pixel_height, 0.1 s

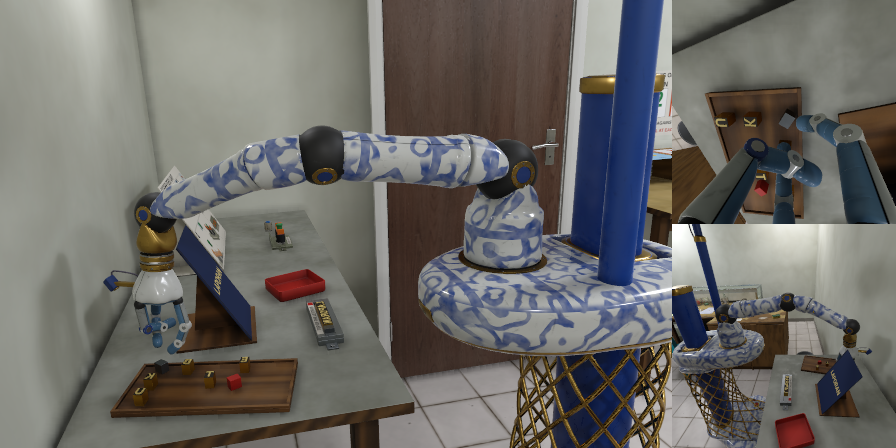R -357 460 863, -9 99 -11, 58 14 80, 36, tips 0 28 103, 21 12 146, -21 12 147. Base. Camera 523, -1 27 96, 100 5 0

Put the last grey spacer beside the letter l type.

R155348057500500500499t500500499i501500500m499500500
